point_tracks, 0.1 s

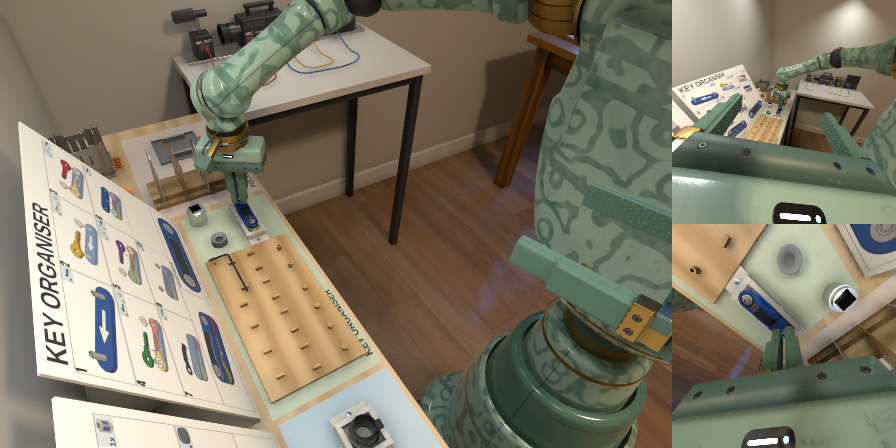R -183 -54 826, -2 72 69, -100 -4 2, 5. L 176 1 326, -67 -46 58, 74 -36 57, 110. Base. Camera 577, 1 -73 -69
0: (228.9, 140.7, 0.743)
1: (245.0, 195.1, 0.825)
2: (231.7, 194.5, 0.826)
10: (769.7, 318.9, 0.257)
11: (603.5, 196.2, 0.363)
12: (527.4, 259.0, 0.289)
base: (0.000, 0.000, 0.000)

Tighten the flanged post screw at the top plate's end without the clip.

0: (229.0, 141.2, 0.742)
1: (245.1, 196.4, 0.823)
2: (232.1, 194.3, 0.827)
10: (770.3, 319.2, 0.256)
11: (603.8, 196.4, 0.363)
12: (527.8, 259.2, 0.289)
